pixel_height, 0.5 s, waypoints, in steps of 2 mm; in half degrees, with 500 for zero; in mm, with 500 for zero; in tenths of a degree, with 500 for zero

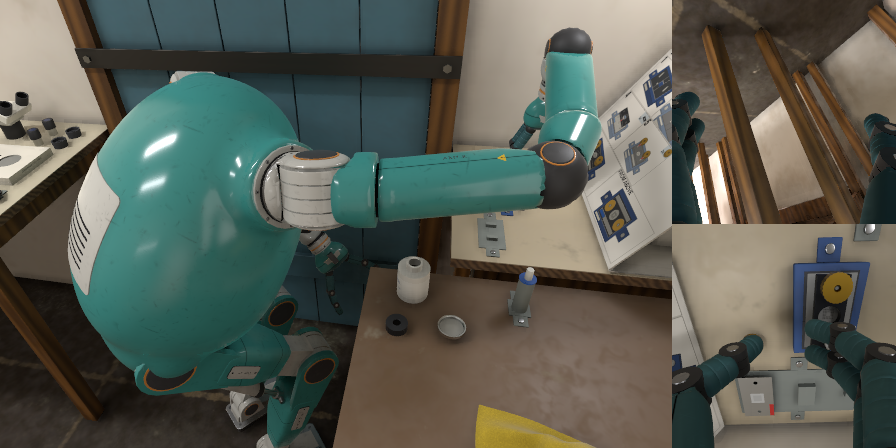R 384 516 810, -1 100 2, -98 -1 17, 33, tips 0 -26 145, 12 24 147, -12 25 147. L 16 896 836, 60 72 -35, 77 -40 50, 126, tips 0 75 145, 12 -74 147, -12 -74 147. Base. Camera 1353, -3 63 78, 100 5 0

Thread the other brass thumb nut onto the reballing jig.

R549170403500433498501t500500500i500500500m500499500 L358289229500500500500i500500500m500500500
